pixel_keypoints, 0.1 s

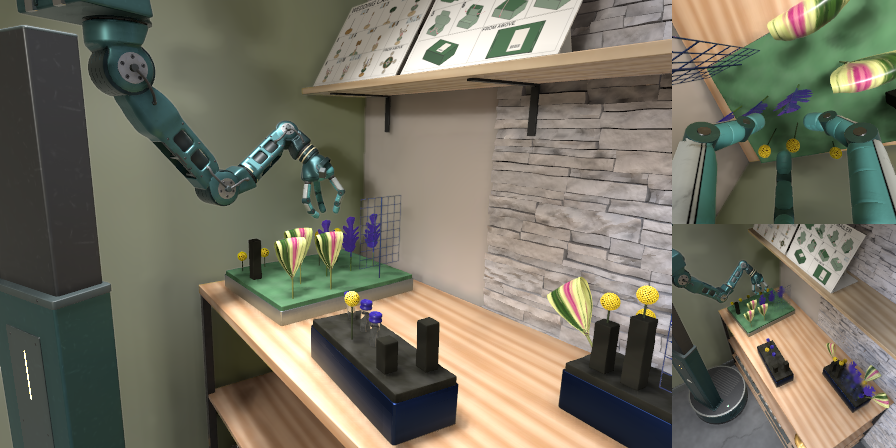R -33 -41 1345, 19 95 24, -94 10 33, 49, tips 0 -33 152, 29 17 152, -29 16 152. Base. Camera 489, 1 -98 -21

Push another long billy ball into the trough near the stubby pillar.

R477425538497481538473485538t500500500i500500500m500500500 B500500500
